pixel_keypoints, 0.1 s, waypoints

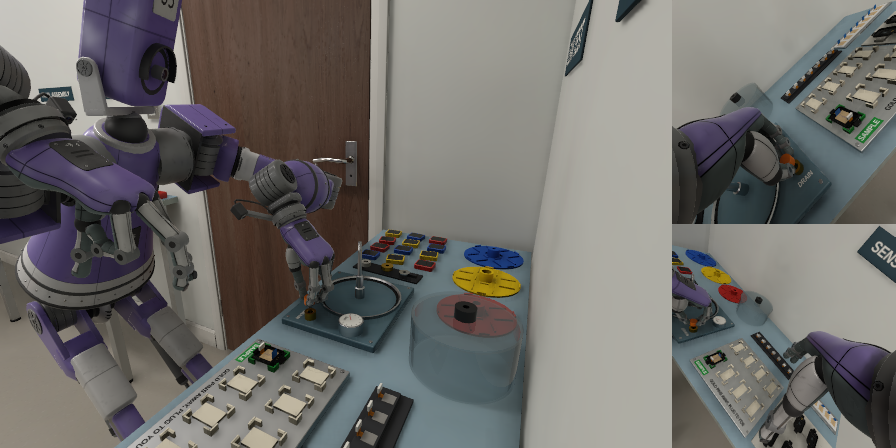R -213 48 371, 1 95 32, 99 4 -14, 96, tips 15 -12 123, 24 105 124, 6 106 125, -10 40 67. L -49 132 658, 2 95 32, -72 -20 66, 11, tips 15 -33 124, 24 -58 125, 6 -59 125, -11 -43 56. Base. Camera 1193, -2 -95 -31

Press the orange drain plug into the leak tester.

R271393502247563500347571500t500500500i499500500m500500500r500500500 L470514502469602496476608507t502481494i498509497m500509496r500500500 B500500500
